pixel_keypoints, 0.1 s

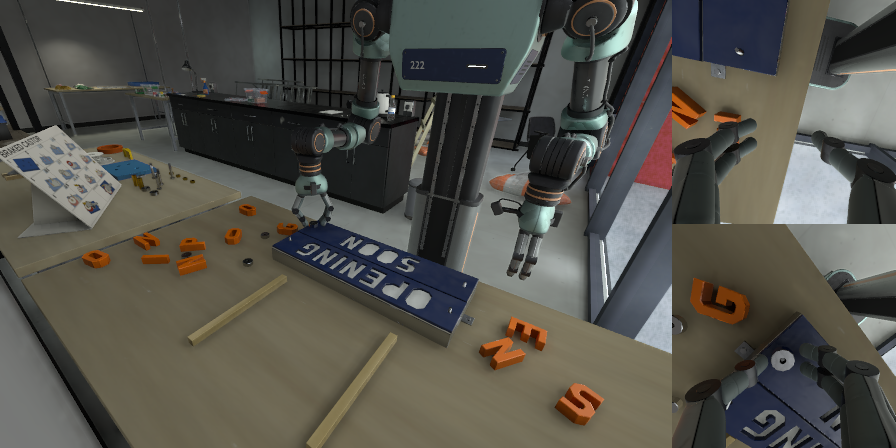R -66 -10 903, 3 88 47, 97 -13 19, 34, tips 0 -26 145, 12 25 146, -12 25 147. L 400 84 666, -2 88 47, 47 -40 78, 60, tips 0 39 146, 12 -38 146, -12 -38 147. Base. Camera 479, 3 -89 -46

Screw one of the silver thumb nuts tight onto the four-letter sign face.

R474437501469495502484492500t500500500i500500500m500500500 L697482500680542504679571496t500500500i500499500m500500500 B500500500
